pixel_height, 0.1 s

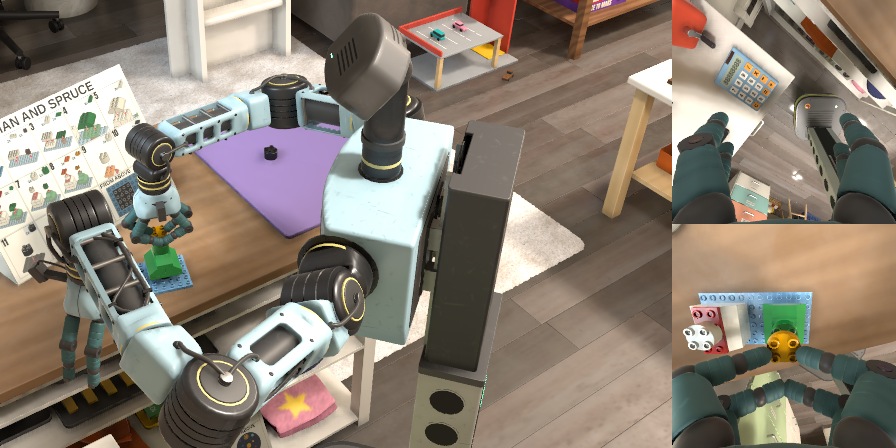R -295 1124 1315, 0 100 0, 94 0 35, 20, tips 18 -18 108, 19 18 109, -19 6 108, -19 -5 108. L -297 945 886, 0 100 0, 27 0 96, 112, tips 19 66 131, 19 -66 131, -19 -66 131, -19 66 131. Base. Camera 1231, 2 63 78, 100 -3 0

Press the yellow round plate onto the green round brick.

R161241107500500500485t500504498i500492496m500494496r500506496 L102341286500500500500 B500500500
